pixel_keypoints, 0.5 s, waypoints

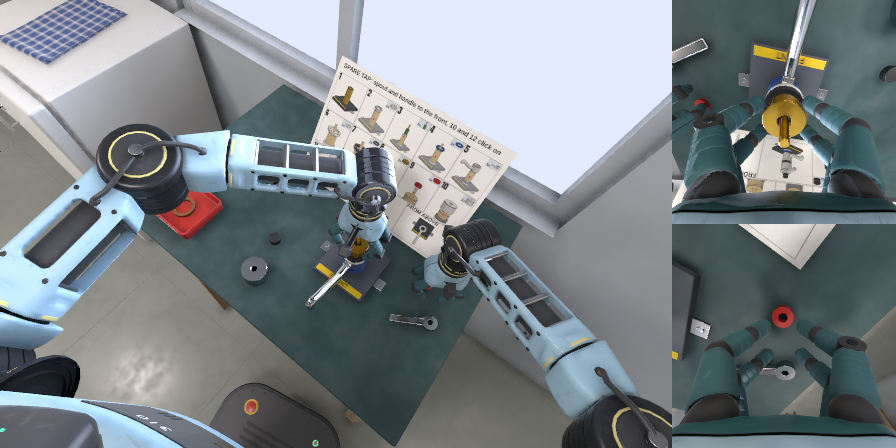R 209 138 762, -5 49 87, 99 13 -2, 25, tips 19 -21 131, 19 21 131, -19 21 131, -19 -20 131. L 44 39 716, -5 49 87, -89 -42 18, 37, tips 19 26 131, 19 -27 131, -19 -27 131, -19 26 131. Base. Camera 757, 5 -49 -87

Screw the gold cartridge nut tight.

R613562500583592500606596500t500500500i500500501m500500500r500500500 L528482501505521497535532505t500500500i500500500m500500500r500500500 B500500500
